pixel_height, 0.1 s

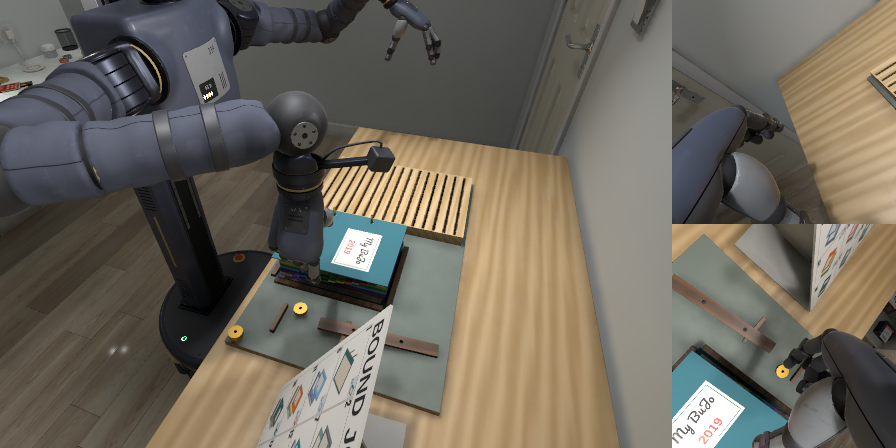R -31 420 422, 14 84 53, -21 54 -81, 53, tips 15 -2 124, 15 90 126, 6 44 74, -10 40 66, -22 39 60. L 189 329 1038, 0 100 0, -96 0 29, 96, tips 15 12 123, 21 -106 124, 4 -106 125, -12 -107 122, -28 -104 102. Base. Camera 578, -1 65 76, 100 2 0

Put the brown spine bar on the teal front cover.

R336265142469499508487t500510493i500490485m500500500r500500500l501499501 L410058249
